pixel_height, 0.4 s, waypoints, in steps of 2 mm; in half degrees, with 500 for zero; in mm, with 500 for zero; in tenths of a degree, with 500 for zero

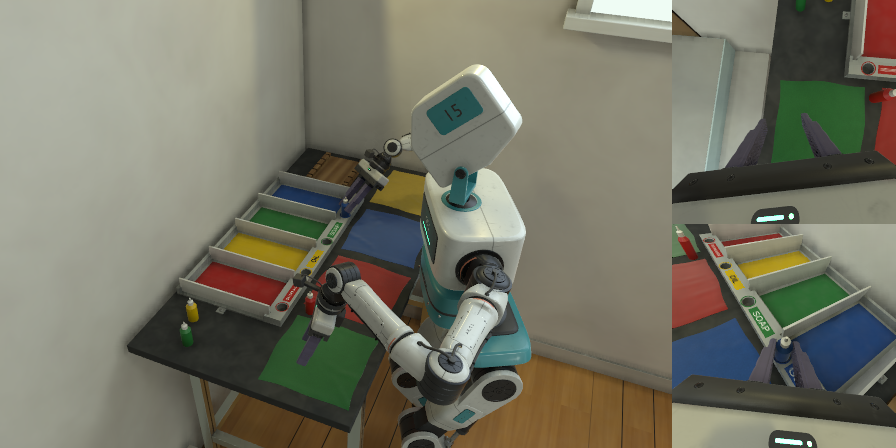R 46 1175 1674, -62 71 -34, -49 0 87, 29. L -63 1099 961, -34 94 4, 13 0 99, 64. Base. Camera 2058, 1 60 80, 100 -1 0

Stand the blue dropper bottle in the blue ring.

R345208436500500500496 L305348480 B500500500
